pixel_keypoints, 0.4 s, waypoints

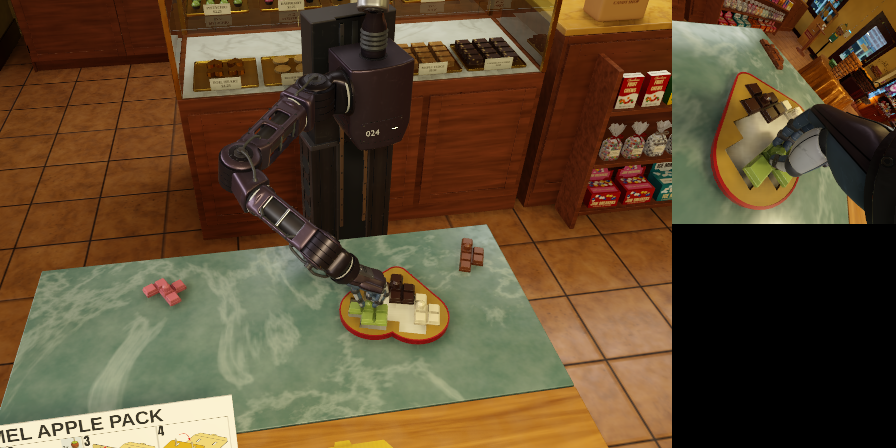R 70 165 1302, 4 79 62, 98 -16 15, 10, tips 13 26 104, 20 48 105, 5 50 105, -8 35 47, -18 35 42. Camera 1007, 0 -77 -64

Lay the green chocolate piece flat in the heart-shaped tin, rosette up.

R533555501527617504536615502t501511496i499495498m500494498r500499501l501499501
